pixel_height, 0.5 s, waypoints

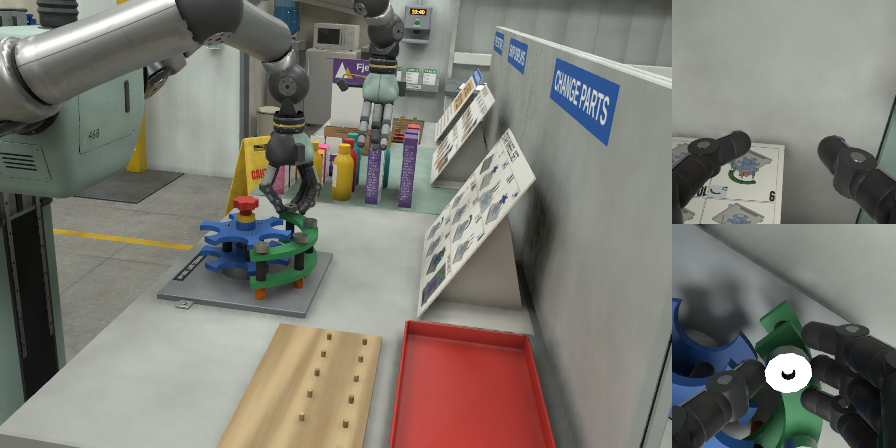R -69 378 1155, 4 100 1, 89 -4 45, 26, tips 0 -20 144, 23 19 146, 0 23 147, -23 17 146. L 107 281 1348, 0 100 -1, 16 1 99, 41, tips 0 30 145, 23 -102 129, 0 -28 146, -23 -100 131. Base. Camera 495, 2 34 94, 100 -6 0

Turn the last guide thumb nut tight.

R289202120497446503507t500495501i500504501m500501500r500507501 L376139215500500500501t500500500i500501500m500500500r500497497 B500500500
